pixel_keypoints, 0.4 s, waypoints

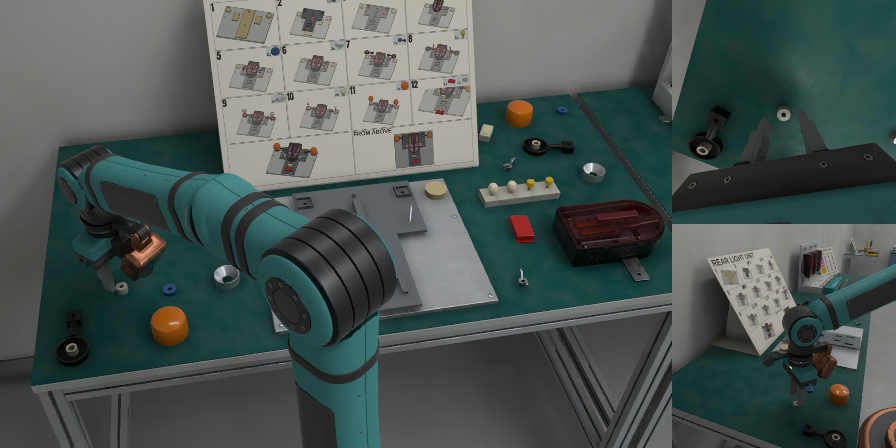R -383 91 1356, 0 73 68, 54 -57 62, 39. Base. Camera 1035, 1 -73 -68

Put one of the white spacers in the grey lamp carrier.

R273517513275605512297574512
